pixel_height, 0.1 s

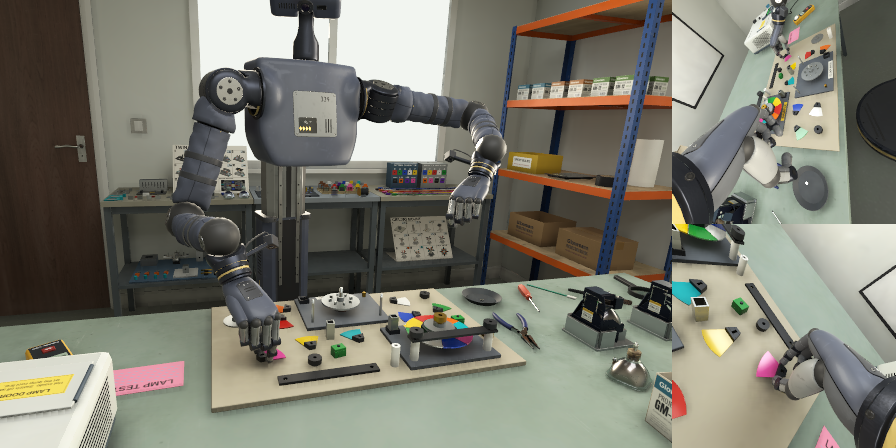R -117 412 680, 3 100 2, 70 0 -72, 9, tips 15 30 124, 15 65 126, 7 43 68, -10 41 60, -22 41 55. L 317 256 1017, 0 100 0, 67 0 75, 17, tips 17 -25 106, 17 -69 108, 6 -44 74, -10 -40 66, -22 -39 60. Base. Camera 444, 1 24 97, 100 -3 0

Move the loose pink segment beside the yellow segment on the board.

R262352027501500499491t500504499i501496499m500500500l500500500 L458227188500500500501t500500501i499500500m500500500r500500499l500500500 B500500500
